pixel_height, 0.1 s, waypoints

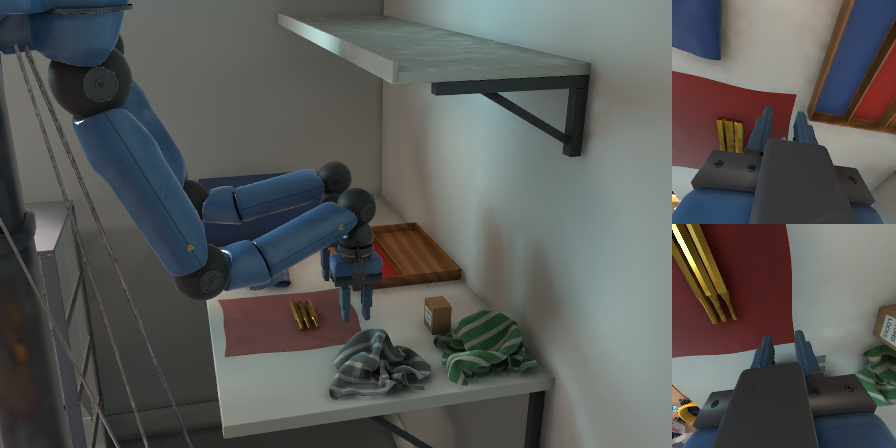R 32 659 1250, -1 100 -1, 97 1 23, 32. L -9 659 1444, 0 100 -1, 97 0 22, 32. Base. Camera 709, 0 35 94, 100 1 0

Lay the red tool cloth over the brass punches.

R356316041501500499500 L335276041501500499500 B499499500
